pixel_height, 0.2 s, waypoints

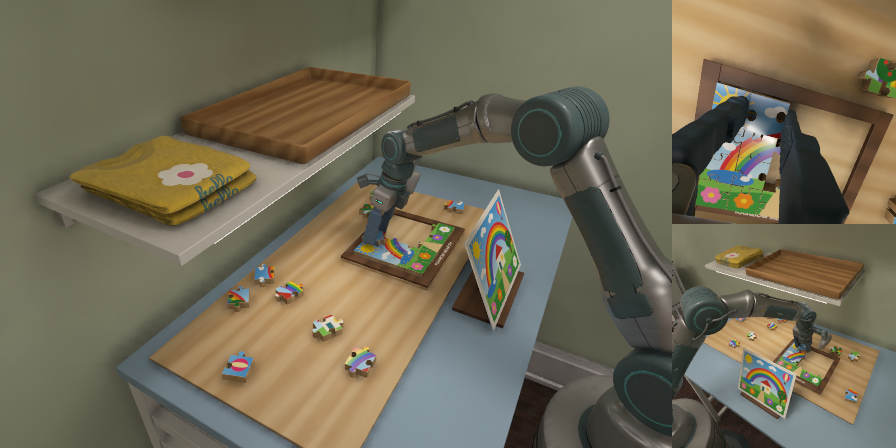R 106 644 976, -17 98 11, 52 0 85, 44. Base. Camera 694, -1 54 84, 100 1 0

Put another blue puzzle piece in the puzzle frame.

R378230049500500500490 B500500500
